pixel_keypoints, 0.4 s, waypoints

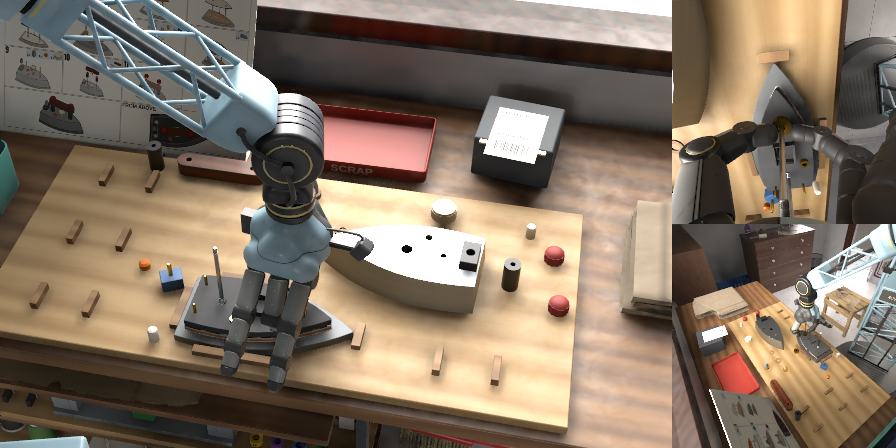R -54 110 1349, 0 73 68, -37 63 -68, 14, tips 0 -19 155, 30 126 155, 0 18 162, -30 129 153. Base. Camera 1088, -2 -71 -71

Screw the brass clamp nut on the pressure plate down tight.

R456522498465606499453636497t500498503m500500500r500500500 B500500500
